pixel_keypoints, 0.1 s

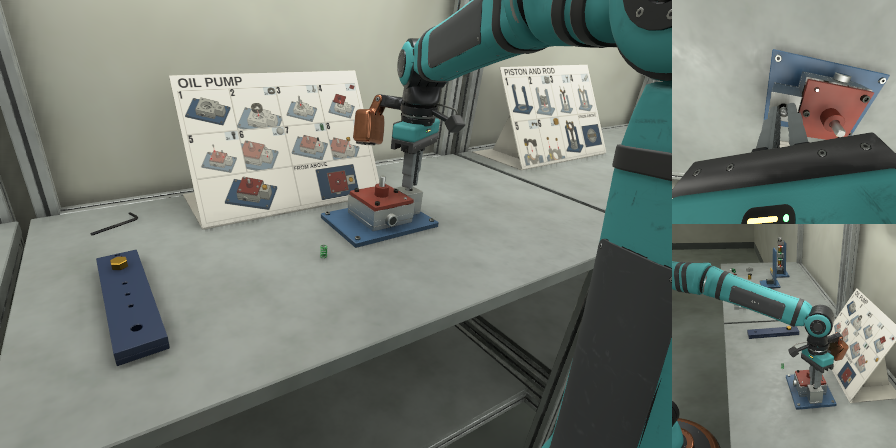R 152 -90 841, -4 89 45, -60 34 -73, 12. Camera 375, 3 -89 -45

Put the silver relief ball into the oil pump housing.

R580350503575436498570440508
